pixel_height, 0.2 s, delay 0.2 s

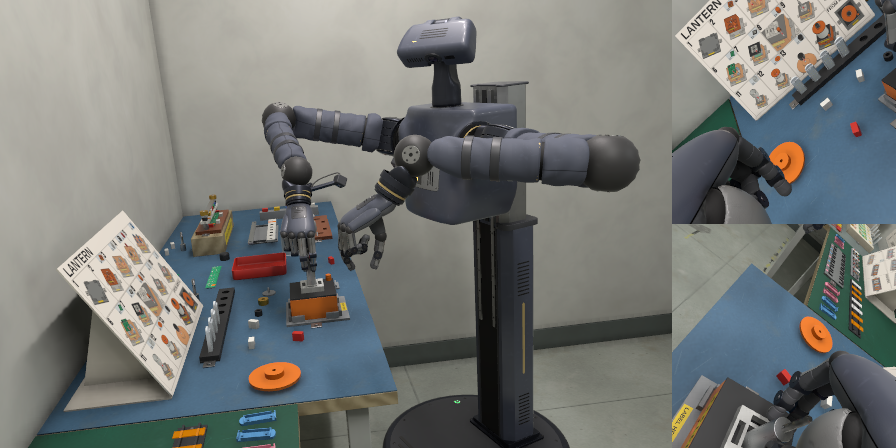R -99 436 1286, -1 100 0, 2 0 -100, 11, tips 14 34 124, 24 61 125, 6 59 125, -10 42 56, -22 42 51. L 18 363 1052, -1 100 0, 100 1 0, 15, tips 15 -26 125, 15 -68 125, 6 -43 74, -10 -40 66, -21 -39 60. Base. Camera 555, -2 26 97, 100 9 0

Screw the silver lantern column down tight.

R309264118499569500489t504516495i499493498m500495498r500500500l501500500 L362262191500500500499t500500500i500501500m500500500r500500499l500500500 B500500500
